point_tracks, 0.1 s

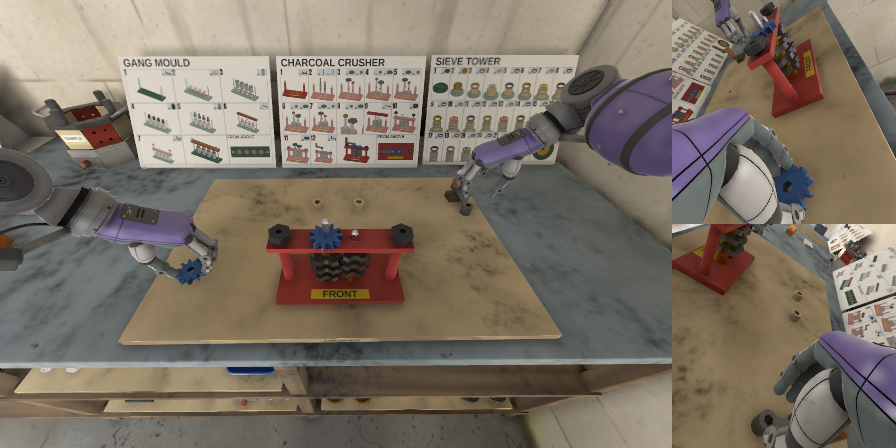R 317 -71 530, 1 71 70, -99 -11 12, 34, tips 15 23 124, 24 71 125, 6 72 125, -10 40 66. L -254 76 412, 0 70 71, -94 25 -24, 35, tips 15 -22 124, 24 -72 125, 7 -73 125, -10 -42 56. Base. Head 0 45. Camera 406, 0 -71 -71
0: (504.4, 139.4, 0.446)
1: (490.6, 192.3, 0.527)
2: (465.0, 190.0, 0.534)
3: (0.015, 0.023, 0.124)
4: (0.024, 0.071, 0.125)
5: (0.006, 0.072, 0.125)
6: (-0.010, 0.040, 0.066)
10: (149.0, 217.1, 0.326)
11: (170.2, 271.8, 0.405)
12: (204.9, 262.3, 0.419)
13: (0.015, -0.022, 0.124)
14: (0.024, -0.072, 0.125)
15: (0.007, -0.073, 0.125)
16: (-0.010, -0.042, 0.056)
base: (0.000, 0.000, 0.000)
head: (-0.001, 0.786)

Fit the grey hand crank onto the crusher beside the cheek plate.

4: (0.024, 0.072, 0.125)
5: (0.006, 0.071, 0.125)
10: (139.8, 202.0, 0.309)
11: (168.7, 260.5, 0.390)
12: (195.4, 255.5, 0.397)
13: (0.016, -0.043, 0.119)
14: (0.023, -0.061, 0.123)
15: (0.006, -0.062, 0.122)
